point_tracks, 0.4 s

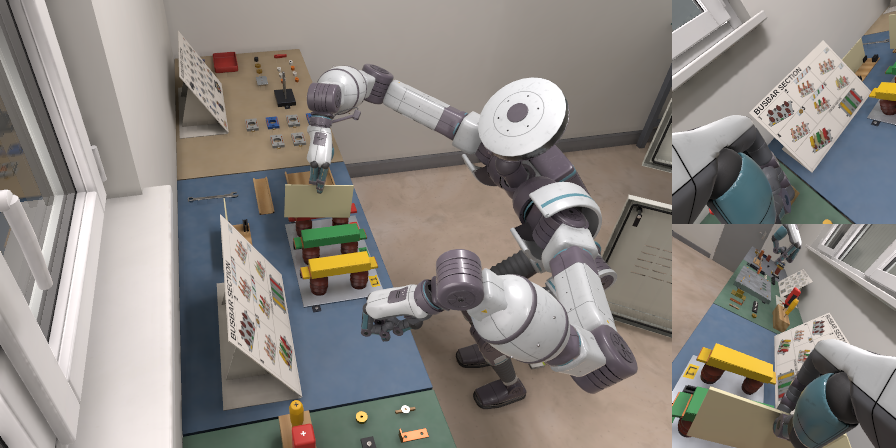R -48 -111 1667, -9 80 60, -14 58 -80, 0, tips 21 50 153, 25 68 154, 8 56 79. L 104 232 1185, -2 75 66, 98 16 -15, 0, tips 30 -55 100, 26 -59 154, 8 -55 93. Base. Camera 1262, 2 -75 -66
0: (321.7, 148.7, 1.595)
1: (319.2, 182.9, 1.675)
2: (318.1, 186.6, 1.659)
3: (0.021, 0.050, 0.153)
4: (0.025, 0.068, 0.154)
5: (0.008, 0.056, 0.079)
10: (390.1, 296.7, 1.106)
11: (390.2, 336.2, 1.183)
12: (380.7, 334.5, 1.186)
13: (0.030, -0.055, 0.100)
14: (0.026, -0.059, 0.154)
15: (0.008, -0.055, 0.093)
base: (0.000, 0.000, 0.000)

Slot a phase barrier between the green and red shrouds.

0: (327.6, 167.2, 1.638)
1: (325.2, 199.8, 1.718)
2: (325.0, 203.6, 1.702)
3: (0.026, 0.077, 0.141)
4: (0.030, 0.041, 0.142)
5: (0.008, 0.055, 0.080)
10: (390.1, 297.0, 1.106)
11: (390.2, 336.5, 1.183)
12: (380.6, 334.7, 1.186)
